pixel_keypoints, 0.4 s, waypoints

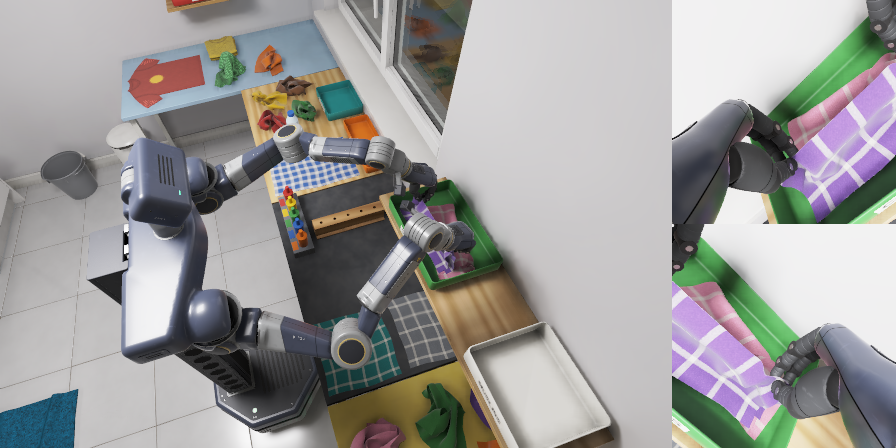R 310 65 1032, 13 54 83, 86 -48 17, 0, tips 17 43 122, 24 57 125, 6 56 124, -10 43 56, -22 42 51. L 255 -78 1133, 14 54 83, -98 18 4, 0, tips 16 -42 123, 24 -53 125, 6 -51 124, -10 -43 56, -22 -42 51. Base. Camera 1338, -6 -56 -82

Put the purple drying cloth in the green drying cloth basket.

R625504527615542524623534526t500511496i499492497m500494497r500500500l500500500 L595426525587465523594463523t501485494i498509497m500504497r500500500l501501500
